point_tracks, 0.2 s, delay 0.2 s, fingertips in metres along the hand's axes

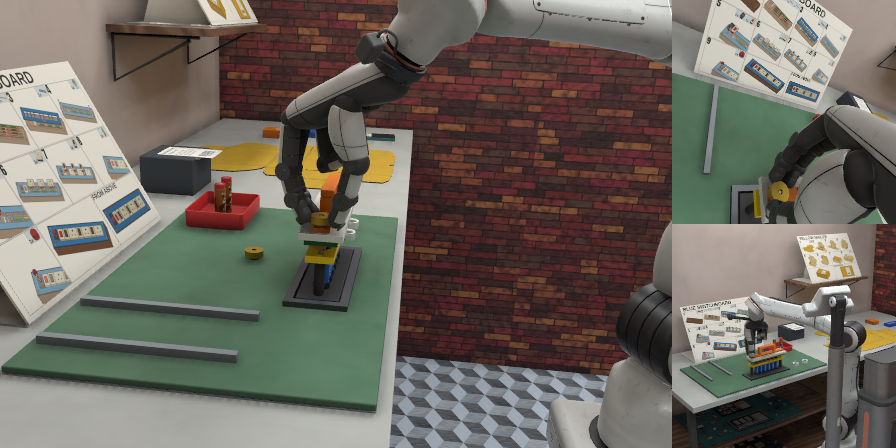R -18 -17 834, -6 95 30, -79 -22 57, 21, tips 19 45 176, 33 84 177, 10 90 180, -15 61 79, -32 59 72. Base. Camera 368, 4 -95 -30
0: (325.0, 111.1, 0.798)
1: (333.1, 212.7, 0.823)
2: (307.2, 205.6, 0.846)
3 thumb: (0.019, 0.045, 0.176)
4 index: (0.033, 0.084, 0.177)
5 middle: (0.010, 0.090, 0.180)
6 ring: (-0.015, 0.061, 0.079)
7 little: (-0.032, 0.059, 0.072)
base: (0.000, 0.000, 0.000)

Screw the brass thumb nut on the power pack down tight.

0: (324.6, 111.0, 0.799)
1: (337.1, 213.4, 0.821)
2: (304.4, 204.6, 0.850)
3 thumb: (0.019, 0.038, 0.176)
4 index: (0.033, 0.091, 0.177)
5 middle: (0.010, 0.096, 0.180)
6 ring: (-0.015, 0.060, 0.081)
7 little: (-0.032, 0.058, 0.074)
